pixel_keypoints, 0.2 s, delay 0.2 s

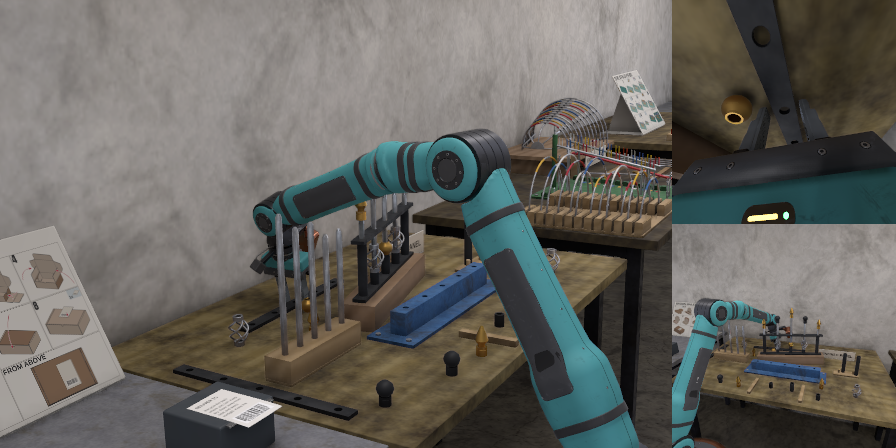R -95 175 2011, 17 88 44, -86 -9 51, 42. Base. Camera 1410, -3 -97 -23

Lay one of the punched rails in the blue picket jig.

R449536498466605501451601495 B500500500
